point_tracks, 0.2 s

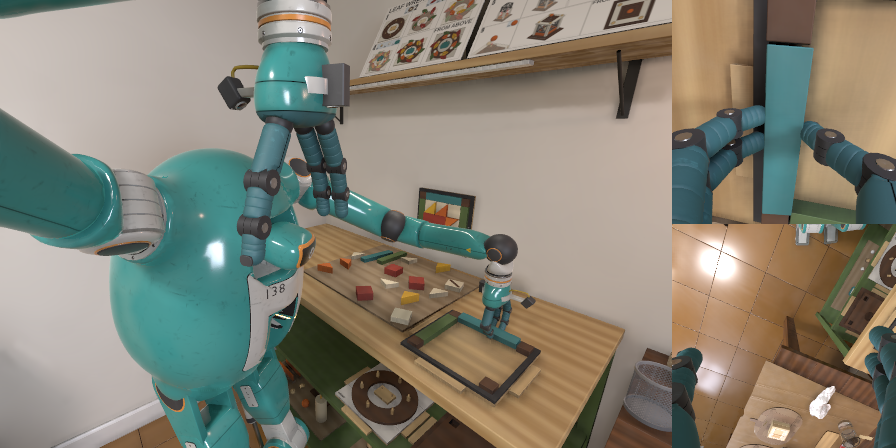R -33 -3 304, 0 96 29, 39 -26 88, 126, tips 0 -75 146, 12 74 147, -12 74 147. L 412 275 832, 12 92 37, -75 33 -57, 25, tips 0 21 145, 12 -21 147, -12 -22 146. Base. Camera 534, 0 -96 -28
0: (295.9, 83.4, 0.270)
1: (253.0, 243.9, 0.240)
2: (331.4, 203.4, 0.368)
3: (0.000, -0.075, 0.146)
4: (0.012, 0.074, 0.147)
5: (-0.012, 0.074, 0.147)
10: (495.8, 289.4, 0.787)
11: (488.6, 332.6, 0.819)
12: (496.6, 323.6, 0.845)
13: (0.000, 0.021, 0.145)
14: (0.012, -0.021, 0.147)
15: (-0.012, -0.022, 0.146)
base: (0.000, 0.000, 0.000)

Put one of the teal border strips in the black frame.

0: (295.7, 83.4, 0.270)
1: (252.8, 244.0, 0.240)
2: (331.3, 203.4, 0.368)
10: (495.4, 290.2, 0.789)
11: (489.8, 331.8, 0.825)
12: (495.1, 325.9, 0.842)
13: (0.000, 0.015, 0.144)
14: (0.012, -0.014, 0.145)
15: (-0.012, -0.016, 0.145)
